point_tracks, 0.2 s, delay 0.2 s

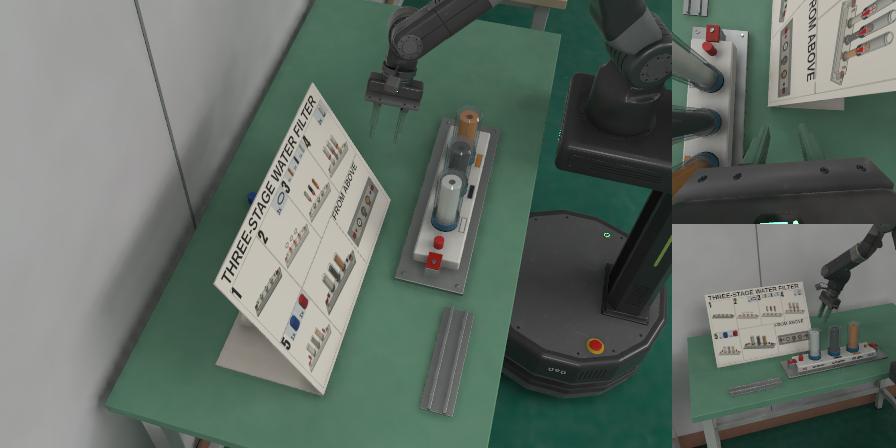R 102 -188 1528, -16 83 54, -98 -20 3, 40. Base. Camera 1248, -1 -61 -79
0: (395.7, 79.2, 1.463)
1: (398.2, 135.8, 1.527)
2: (370.0, 130.1, 1.529)
base: (0.000, 0.000, 0.000)

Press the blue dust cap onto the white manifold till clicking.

0: (349.2, 61.0, 1.539)
1: (350.0, 120.5, 1.555)
2: (323.0, 114.1, 1.562)
